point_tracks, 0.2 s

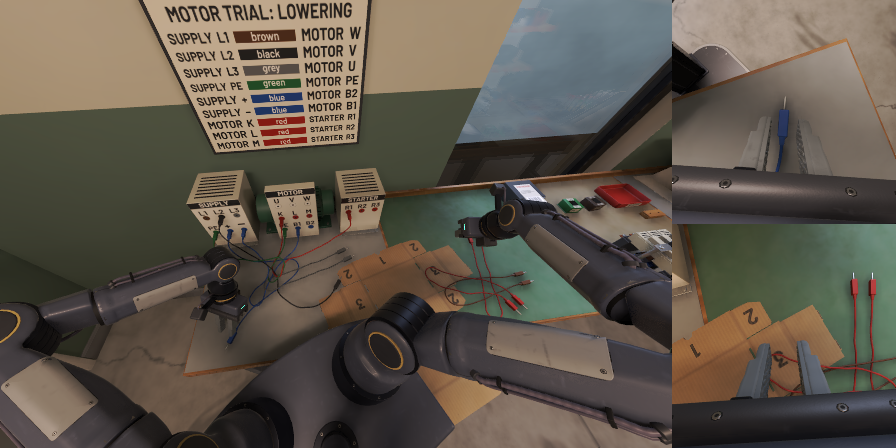R 377 29 658, 2 19 98, 100 3 -3, 24. L -310 298 636, -14 90 41, -95 -23 19, 24. Base. Head -31 52. Camera 749, 0 -62 -78
0: (490.4, 225.7, 0.540)
1: (455.9, 232.5, 0.658)
2: (471.1, 233.0, 0.657)
10: (223.1, 295.4, 0.587)
11: (219.3, 325.4, 0.640)
12: (232.6, 330.4, 0.632)
base: (0.000, 0.000, 0.000)
head: (-0.550, 0.899)

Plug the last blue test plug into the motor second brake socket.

0: (490.5, 225.7, 0.540)
1: (455.9, 232.6, 0.659)
2: (471.2, 233.0, 0.657)
10: (224.1, 296.8, 0.592)
11: (220.0, 326.4, 0.645)
12: (233.3, 331.4, 0.637)
